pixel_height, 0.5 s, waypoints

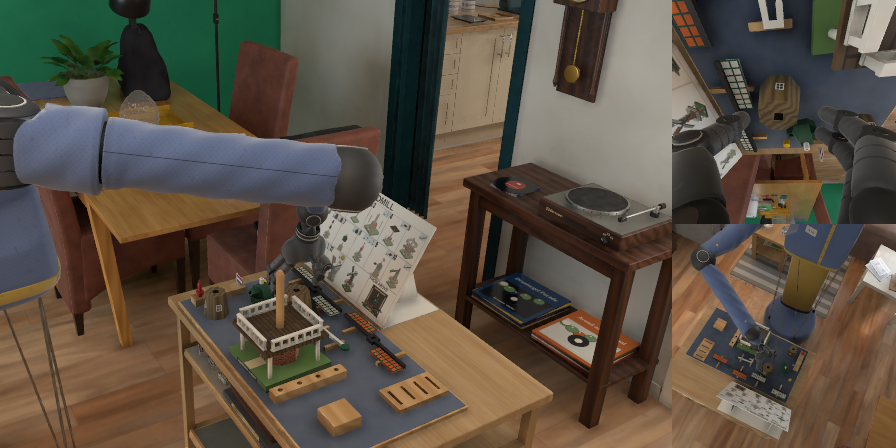R -65 1012 1701, -14 94 31, -91 0 -42, 90, tips 0 -57 177, 15 55 178, -15 55 178. Base. Camera 1126, 2 44 90, 100 -4 0

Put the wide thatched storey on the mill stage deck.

R296293071501498500501t500500500i500500500m500500500 B500500500
